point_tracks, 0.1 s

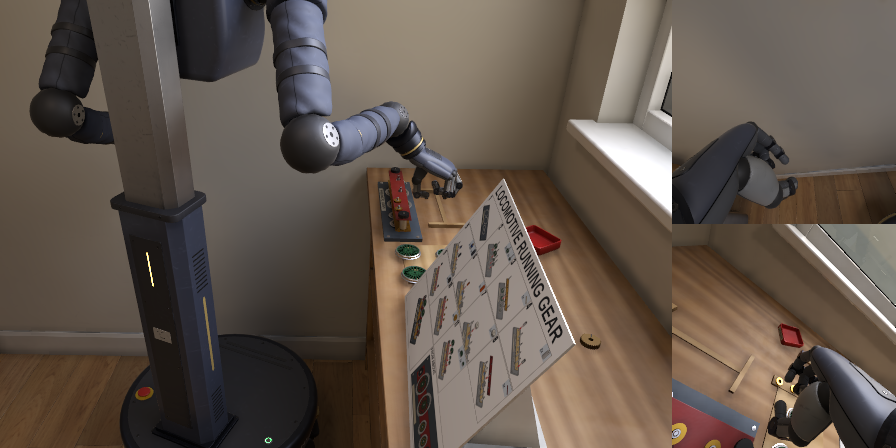R 224 -53 1249, 3 87 49, 100 0 -6, 15, tips 17 25 107, 17 68 108, 6 43 74, -10 40 66, -22 39 59. L -523 -110 1561, -1 87 48, 38 45 -81, 10, tips 15 -29 124, 15 -64 126, 6 -44 74, -10 -40 66, -22 -39 59. Base. Camera 1418, 1 -87 -49
0: (438.0, 149.4, 1.190)
1: (426.6, 199.4, 1.250)
2: (442.5, 199.4, 1.248)
3: (0.017, 0.025, 0.107)
4: (0.017, 0.068, 0.108)
5: (0.006, 0.043, 0.074)
6: (-0.010, 0.040, 0.066)
7: (-0.022, 0.039, 0.059)
10: (142.1, 143.5, 1.503)
11: (149.7, 185.9, 1.549)
12: (148.5, 181.7, 1.574)
13: (0.015, -0.029, 0.124)
14: (0.015, -0.064, 0.126)
15: (0.006, -0.044, 0.074)
16: (-0.010, -0.040, 0.066)
17: (-0.022, -0.039, 0.059)
base: (0.000, 0.000, 0.000)

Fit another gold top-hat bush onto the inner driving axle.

0: (455.9, 160.3, 1.160)
1: (443.9, 211.0, 1.220)
2: (460.3, 211.0, 1.217)
3: (0.017, 0.026, 0.107)
5: (0.006, 0.044, 0.074)
7: (-0.021, 0.039, 0.059)
10: (142.2, 143.5, 1.504)
11: (149.7, 185.9, 1.550)
12: (148.5, 181.7, 1.574)
14: (0.015, -0.064, 0.125)
17: (-0.021, -0.039, 0.059)
